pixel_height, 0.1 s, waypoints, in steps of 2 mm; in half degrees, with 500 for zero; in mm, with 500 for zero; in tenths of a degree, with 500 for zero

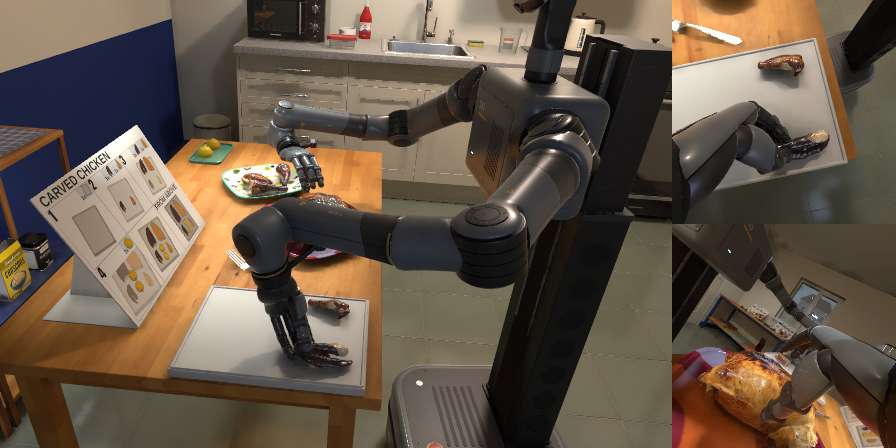R -38 556 1210, 28 77 -57, 26 -64 -73, 90, tips 17 -6 123, 28 99 125, 6 101 124, -17 100 121. L -21 610 665, 39 71 -58, 10 -66 -74, 5, tips 17 -42 122, 25 -63 124, 6 -65 123, -14 -62 121. Base. Camera 1411, 2 48 88, 100 -5 0

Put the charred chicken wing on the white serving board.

R311187428500500500499t500500500i500500500m500500500r500500500 L306346401500500500495t500500500i500500500r500500500 B500500500
